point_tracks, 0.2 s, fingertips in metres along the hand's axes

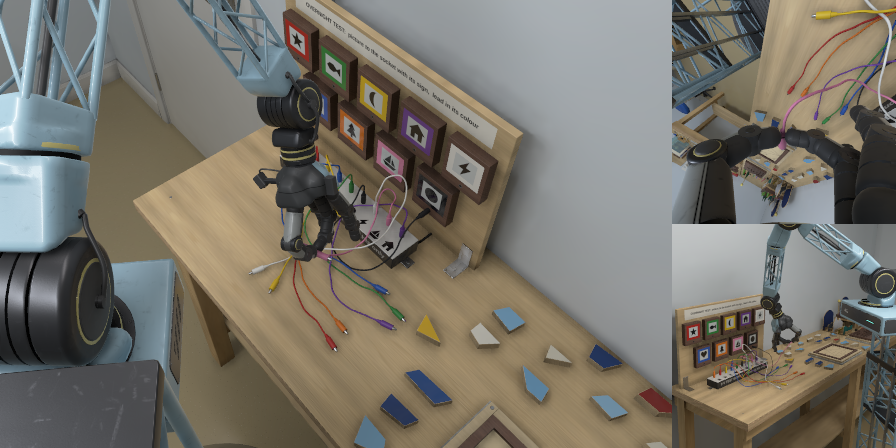R -37 51 1145, 14 90 40, 51 -42 76, 4, tips 0 -16 158, 30 94 176, 0 11 161, -30 94 176. Base. Camera 1156, 0 -60 -80
0: (304.2, 190.4, 1.097)
1: (311.2, 254.0, 1.136)
2: (318.1, 248.1, 1.154)
3 thumb: (0.000, -0.016, 0.158)
4 index: (0.030, 0.094, 0.176)
5 middle: (0.000, 0.011, 0.161)
6 ring: (-0.030, 0.094, 0.176)
base: (0.000, 0.000, 0.000)

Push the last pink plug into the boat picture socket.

0: (297.1, 171.1, 1.112)
1: (318.7, 231.0, 1.152)
2: (322.1, 225.5, 1.168)
3 thumb: (0.000, 0.004, 0.144)
4 index: (0.030, 0.095, 0.176)
5 middle: (0.000, -0.019, 0.138)
6 ring: (-0.030, 0.095, 0.176)
